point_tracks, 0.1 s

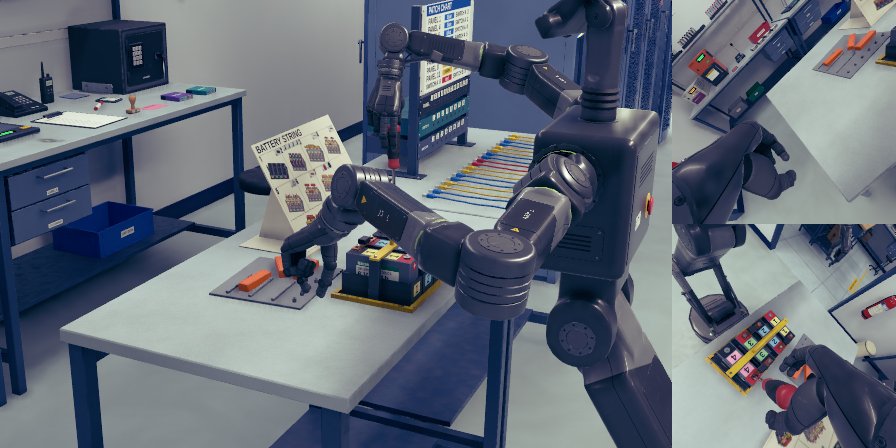R 134 -201 2168, 8 81 58, -27 58 -77, 60, tips 15 9 124, 24 84 125, 6 85 125, -10 40 66, -22 39 60. L -39 107 1564, 0 95 31, 81 18 -55, 6, tips 16 -32 124, 16 -62 126, 6 -43 74, -10 -40 66, -22 -39 59. Base. Camera 792, 0 -95 -31
0: (390.2, 90.1, 2.098)
1: (396.4, 127.7, 2.199)
2: (388.8, 145.1, 2.137)
3: (0.015, 0.009, 0.124)
4: (0.024, 0.084, 0.125)
5: (0.006, 0.085, 0.125)
6: (-0.010, 0.040, 0.066)
7: (-0.022, 0.039, 0.060)
10: (311.2, 218.5, 1.526)
11: (318.1, 288.3, 1.556)
12: (305.7, 284.9, 1.571)
13: (0.016, -0.032, 0.124)
14: (0.016, -0.062, 0.126)
15: (0.006, -0.043, 0.074)
16: (-0.010, -0.040, 0.066)
17: (-0.022, -0.039, 0.059)
base: (0.000, 0.000, 0.000)

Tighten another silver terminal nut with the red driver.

0: (390.3, 90.1, 2.098)
1: (396.3, 127.9, 2.198)
2: (388.9, 144.9, 2.138)
3: (0.015, 0.012, 0.124)
4: (0.024, 0.081, 0.125)
5: (0.006, 0.082, 0.125)
6: (-0.010, 0.040, 0.065)
7: (-0.021, 0.039, 0.060)
10: (311.3, 218.5, 1.526)
11: (318.1, 288.3, 1.557)
12: (305.6, 284.8, 1.571)
13: (0.015, -0.032, 0.124)
17: (-0.021, -0.039, 0.059)
